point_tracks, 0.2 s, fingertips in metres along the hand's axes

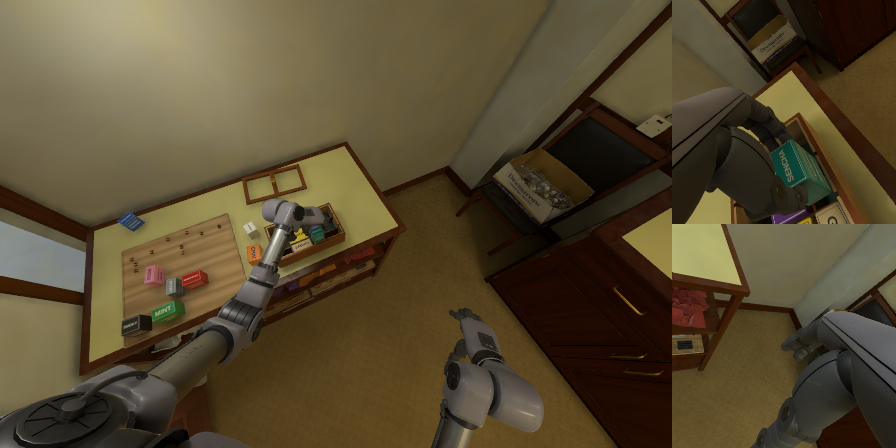R 318 301 610, 0 47 88, 34 -83 45, 96, tips 15 -12 123, 26 105 124, 5 106 125, -16 106 122, -40 102 103. L -75 27 879, 2 48 88, -91 37 -18, 45, tips 16 -17 124, 23 -77 126, 5 -77 125, -12 -43 56, -28 -41 51. Base. Camera 1783, 0 -47 -88
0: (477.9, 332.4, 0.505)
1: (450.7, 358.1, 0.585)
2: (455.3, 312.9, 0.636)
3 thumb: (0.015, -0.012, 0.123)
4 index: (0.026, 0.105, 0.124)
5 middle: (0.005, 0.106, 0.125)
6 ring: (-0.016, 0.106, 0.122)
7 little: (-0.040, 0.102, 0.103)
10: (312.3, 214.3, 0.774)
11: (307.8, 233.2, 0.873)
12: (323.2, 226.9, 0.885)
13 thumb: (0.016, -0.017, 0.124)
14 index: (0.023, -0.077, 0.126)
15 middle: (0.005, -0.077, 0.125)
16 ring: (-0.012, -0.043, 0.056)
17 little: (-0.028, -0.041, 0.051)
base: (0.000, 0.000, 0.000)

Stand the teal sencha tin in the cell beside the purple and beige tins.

0: (477.8, 332.4, 0.505)
1: (450.6, 358.0, 0.585)
2: (455.3, 312.9, 0.636)
10: (312.6, 215.9, 0.783)
11: (309.8, 233.7, 0.884)
12: (321.7, 228.9, 0.893)
13 thumb: (0.017, -0.035, 0.120)
14 index: (0.022, -0.068, 0.124)
15 middle: (0.005, -0.069, 0.123)
16 ring: (-0.012, -0.042, 0.056)
